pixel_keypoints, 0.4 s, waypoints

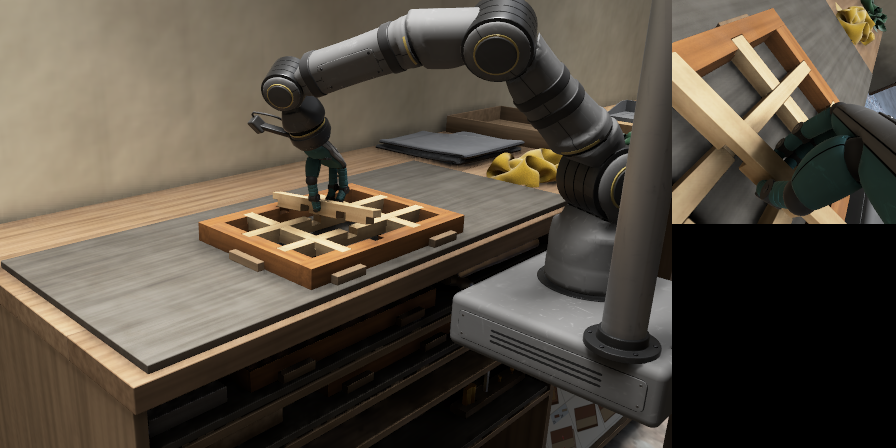R -19 -32 1149, -6 98 18, 69 -9 72, 15, tips 13 24 104, 18 51 105, 4 52 105. Base. Camera 415, 2 -95 -32

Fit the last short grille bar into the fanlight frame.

R491366503482476508491475499t501516495i499491496m500494497
